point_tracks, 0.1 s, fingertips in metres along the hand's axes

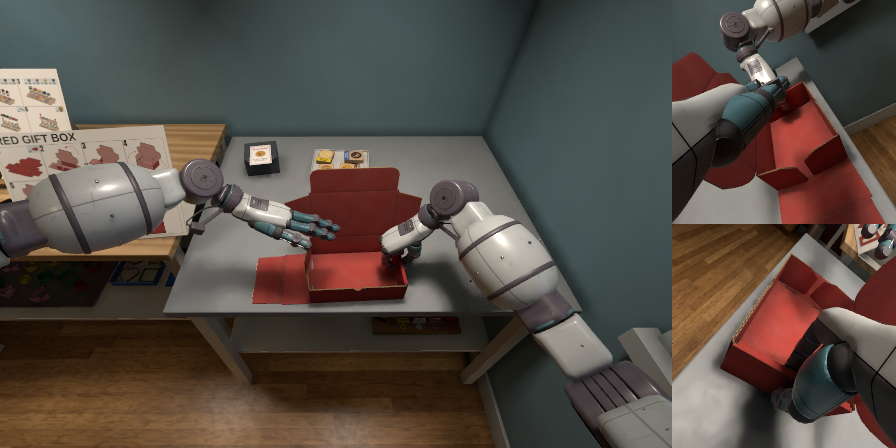R 169 112 852, 9 65 75, -100 8 5, 0, tips 22 45 152, 25 70 152, 9 56 74. L -124 60 770, 20 69 70, -98 19 10, 35, tips 73 -128 92, 37 -177 119, 7 -190 126. Base. Head 0 48. Camera 748, 0 -67 -74
0: (399.6, 236.8, 0.762)
1: (400.5, 263.6, 0.852)
2: (393.1, 264.1, 0.853)
3 thumb: (0.022, 0.045, 0.152)
4 index: (0.025, 0.070, 0.152)
5 middle: (0.009, 0.056, 0.074)
10: (267.7, 212.8, 0.686)
11: (274.2, 249.1, 0.773)
12: (295.5, 245.1, 0.767)
13 thumb: (0.073, -0.128, 0.092)
14 index: (0.037, -0.177, 0.119)
15 middle: (0.007, -0.190, 0.126)
base: (0.000, 0.000, 0.000)
head: (-0.001, 0.839)

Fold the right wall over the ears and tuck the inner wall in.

0: (399.3, 239.3, 0.771)
1: (400.3, 266.0, 0.859)
2: (393.1, 266.5, 0.861)
3 thumb: (0.023, 0.055, 0.150)
4 index: (0.025, 0.067, 0.151)
5 middle: (0.009, 0.056, 0.079)
10: (264.3, 210.7, 0.680)
11: (268.4, 245.4, 0.771)
12: (290.2, 242.9, 0.766)
